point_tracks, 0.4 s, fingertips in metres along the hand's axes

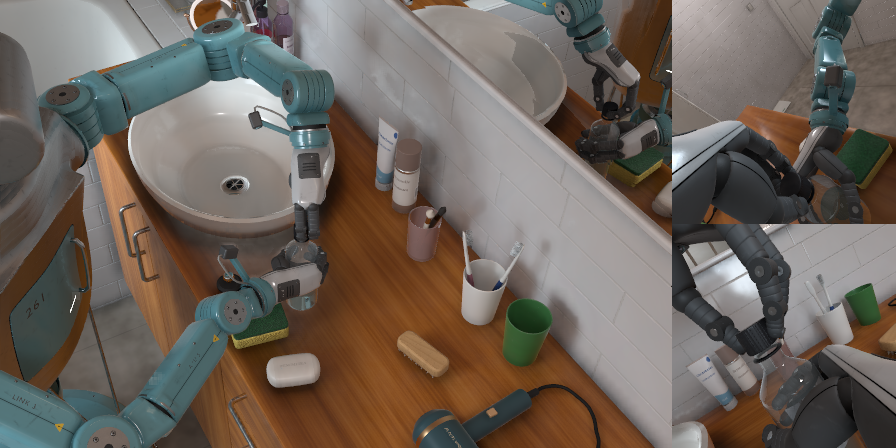R -54 47 1502, 8 -45 89, 100 8 -6, 12, tips 14 28 122, 20 58 122, 3 52 123. L -50 4 1418, -1 71 71, -11 -70 70, 15, tips 17 -31 124, 22 -65 126, 4 -56 123. Camera 1190, 2 -70 -71
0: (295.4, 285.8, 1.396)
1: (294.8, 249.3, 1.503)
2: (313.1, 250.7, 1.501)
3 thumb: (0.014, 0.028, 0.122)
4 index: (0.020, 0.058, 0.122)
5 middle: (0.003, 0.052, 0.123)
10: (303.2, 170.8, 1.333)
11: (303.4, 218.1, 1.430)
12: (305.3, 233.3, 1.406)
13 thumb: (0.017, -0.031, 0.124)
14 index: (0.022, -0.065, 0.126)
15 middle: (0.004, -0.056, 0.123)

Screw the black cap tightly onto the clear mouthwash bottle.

0: (295.9, 286.0, 1.396)
1: (298.7, 249.8, 1.503)
2: (310.1, 250.7, 1.502)
3 thumb: (0.017, 0.054, 0.114)
4 index: (0.020, 0.044, 0.117)
5 middle: (0.005, 0.044, 0.118)
10: (303.2, 173.1, 1.333)
11: (308.9, 224.0, 1.424)
12: (300.2, 231.4, 1.412)
13 thumb: (0.021, -0.055, 0.115)
14 index: (0.020, -0.043, 0.118)
15 middle: (0.004, -0.058, 0.124)
